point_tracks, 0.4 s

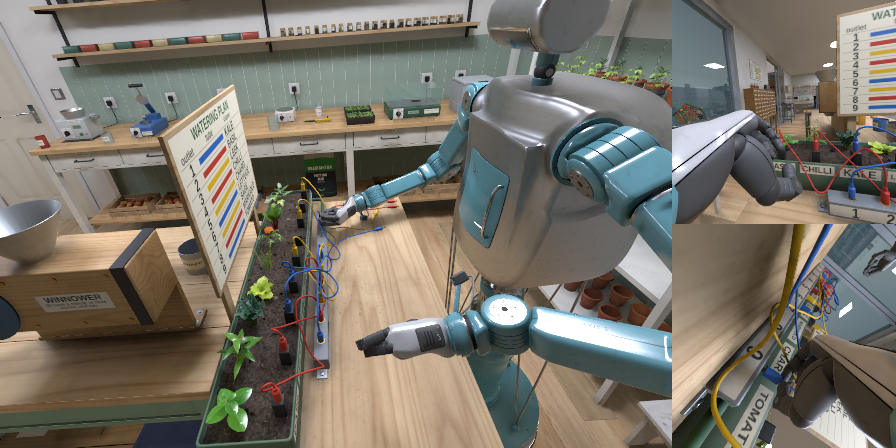R -64 -22 1115, -97 5 23, -17 50 -85, 0, tips 15 38 106, 19 53 109, 7 44 64. L 59 207 564, -60 36 71, 77 2 64, 12, tips 17 -28 106, 17 -66 108, 6 -44 74. Base. Camera 652, -7 -84 -54
0: (350.4, 214.6, 1.088)
1: (317.2, 215.3, 1.123)
2: (315.9, 218.1, 1.106)
3: (0.015, 0.038, 0.106)
4: (0.019, 0.053, 0.109)
5: (0.007, 0.044, 0.064)
10: (422.4, 332.5, 0.478)
11: (374.5, 338.3, 0.574)
12: (361.7, 342.2, 0.554)
13: (0.017, -0.028, 0.106)
14: (0.017, -0.066, 0.108)
15: (0.006, -0.044, 0.074)
base: (0.000, 0.000, 0.000)

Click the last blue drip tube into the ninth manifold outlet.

0: (352.2, 220.1, 1.100)
1: (319.3, 220.9, 1.136)
2: (318.1, 223.7, 1.119)
3: (0.022, 0.063, 0.088)
4: (0.025, 0.029, 0.088)
5: (0.007, 0.044, 0.063)
10: (421.6, 332.5, 0.478)
11: (373.9, 338.3, 0.574)
12: (361.0, 342.3, 0.554)
13: (0.017, -0.027, 0.106)
15: (0.006, -0.044, 0.073)
